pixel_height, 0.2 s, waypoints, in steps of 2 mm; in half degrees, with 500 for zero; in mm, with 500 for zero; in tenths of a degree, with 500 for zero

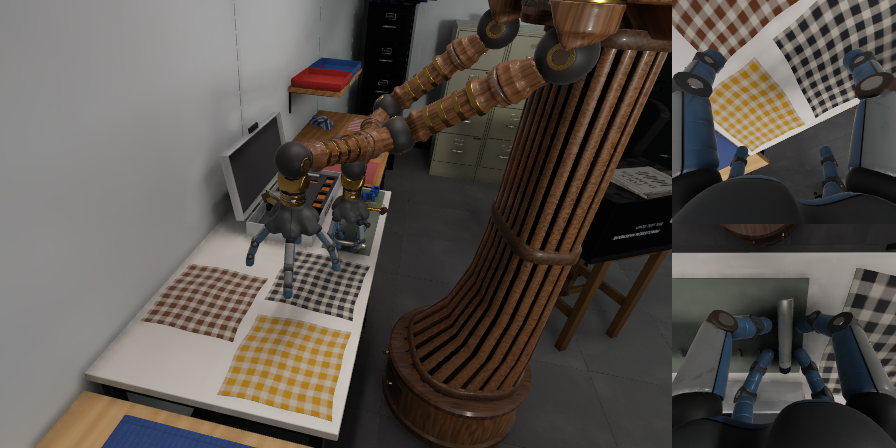R 87 797 1165, 0 100 0, -84 0 -54, 54, tips 0 -37 178, 37 0 179, 0 36 179, -37 0 179. L -72 640 828, 0 100 0, 2 0 100, 195, tips 0 110 179, 110 0 179, 0 -110 179, -110 0 179. Base. Camera 1640, 3 53 85, 100 -6 0

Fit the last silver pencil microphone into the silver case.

R347241421500500500498t500502500i498500500m500498500r503500500 L292262500 B500500500
